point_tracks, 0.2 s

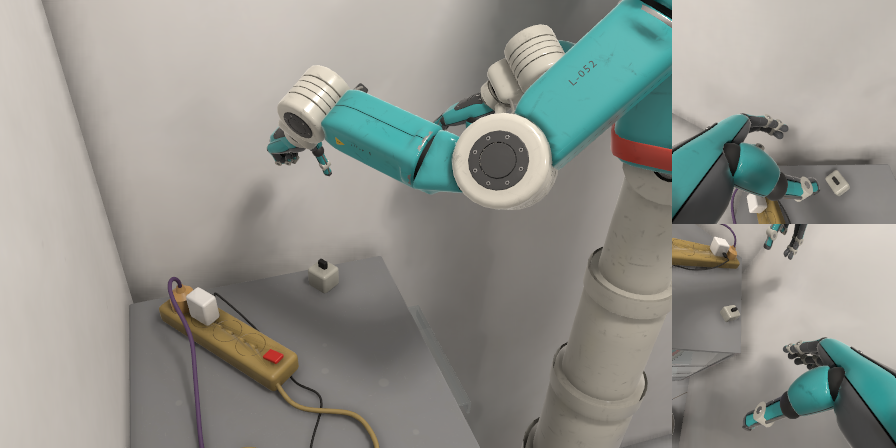R 160 -90 819, 3 80 60, -87 -28 41, 63, tips 10 -8 81, 14 69 82, 3 70 83, -8 70 80, -19 69 68. L -36 -80 790, 27 56 78, 75 39 -54, 52, tips 10 0 82, 15 -62 83, 4 -61 83, -7 -26 43, -14 -26 40. Camera 633, -2 -80 -60
0: (465.0, 68.8, 0.747)
1: (486.5, 162.5, 0.801)
2: (426.6, 147.7, 0.836)
3: (0.010, -0.008, 0.081)
4: (0.014, 0.069, 0.082)
5: (0.003, 0.070, 0.083)
6: (-0.008, 0.070, 0.080)
7: (-0.019, 0.069, 0.068)
10: (274.3, 91.7, 0.696)
11: (328.0, 170.0, 0.770)
12: (287.2, 151.0, 0.809)
13: (0.010, 0.000, 0.082)
14: (0.015, -0.062, 0.083)
15: (0.004, -0.061, 0.083)
16: (-0.007, -0.026, 0.043)
17: (-0.014, -0.026, 0.040)

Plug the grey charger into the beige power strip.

0: (464.8, 74.8, 0.751)
1: (486.1, 167.7, 0.806)
2: (426.6, 152.6, 0.840)
10: (274.8, 98.4, 0.701)
11: (328.3, 175.5, 0.775)
12: (287.6, 156.4, 0.814)
15: (0.004, -0.062, 0.083)
16: (-0.007, -0.027, 0.043)
17: (-0.014, -0.026, 0.039)
